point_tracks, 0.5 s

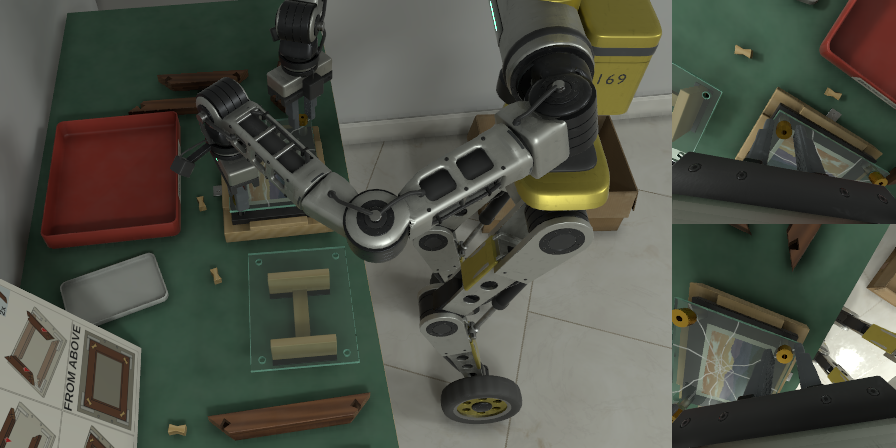R -63 -199 1282, -1 61 79, 74 -53 41, 28. L -165 -47 1165, -1 60 80, -44 -72 54, 28. Base. Camera 1834, 0 -61 -80
0: (298.7, 64.5, 1.186)
1: (290.9, 121.8, 1.272)
2: (310.6, 109.7, 1.291)
10: (229.0, 145.5, 1.070)
11: (232.1, 185.2, 1.178)
12: (242.4, 205.0, 1.152)
base: (0.000, 0.000, 0.000)

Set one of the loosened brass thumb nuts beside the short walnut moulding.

0: (298.9, 64.9, 1.186)
1: (289.9, 111.7, 1.288)
2: (312.7, 119.9, 1.275)
10: (228.9, 145.7, 1.070)
11: (247.6, 187.3, 1.176)
12: (226.5, 203.3, 1.154)
